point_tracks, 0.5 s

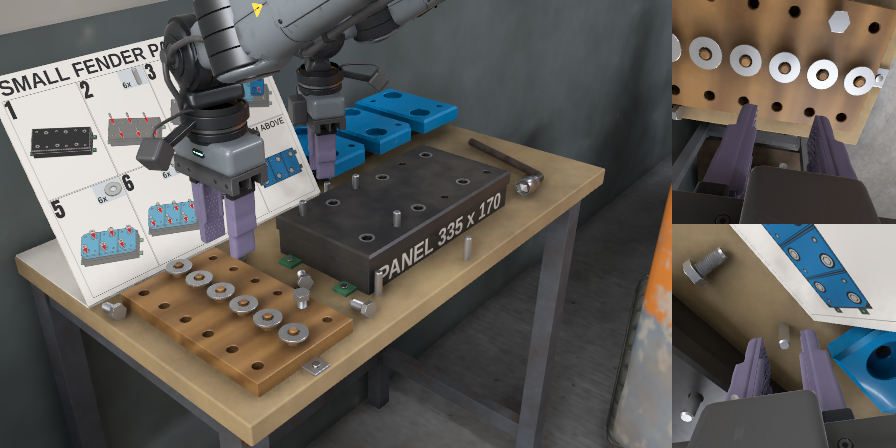R -21 -90 1127, 2 87 49, -30 -46 84, 26. L -120 14 803, 2 87 49, 73 32 -60, 41. Base. Camera 511, -1 -87 -48
0: (319.2, 89.8, 1.068)
1: (325.5, 170.5, 1.107)
2: (317.1, 158.8, 1.146)
10: (215.9, 133.5, 0.745)
11: (244.3, 244.5, 0.785)
12: (208.8, 226.4, 0.821)
base: (0.000, 0.000, 0.000)

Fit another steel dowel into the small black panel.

0: (324.4, 107.9, 1.083)
1: (329.8, 186.2, 1.124)
2: (322.4, 175.7, 1.157)
10: (216.2, 134.2, 0.746)
11: (244.6, 245.1, 0.786)
12: (209.1, 227.0, 0.822)
